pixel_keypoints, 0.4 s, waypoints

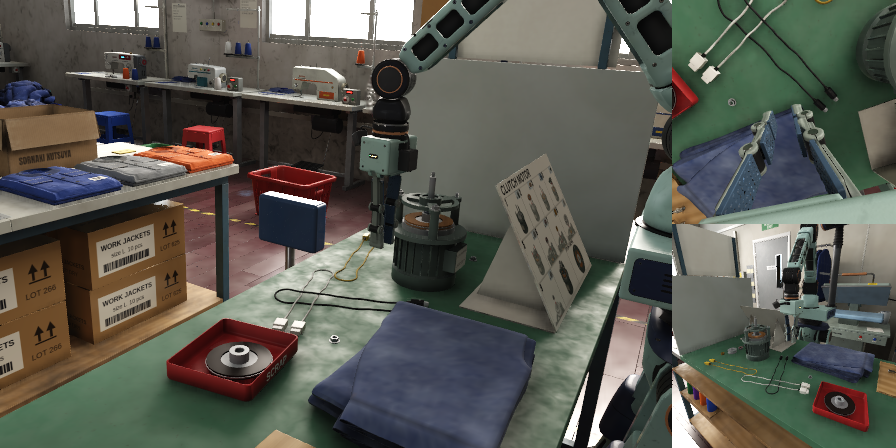R 86 19 1089, -5 95 31, 61 -21 76, 23. Base. Camera 520, 5 -95 -31

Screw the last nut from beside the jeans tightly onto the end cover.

R534447477528549474532537482 B500500500
